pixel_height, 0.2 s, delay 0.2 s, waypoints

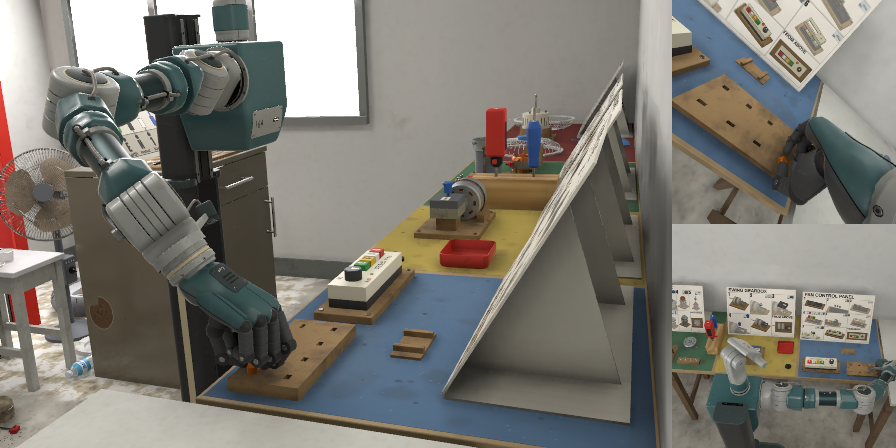R -118 366 764, 0 100 1, 95 0 -30, 4, tips 17 33 106, 18 61 108, 7 44 74, -10 40 66, -21 39 59. Camera 383, -1 24 97, 100 6 0

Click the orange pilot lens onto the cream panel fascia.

R252370018500500500496t500503500i501493500m500500500r500500499l500500500
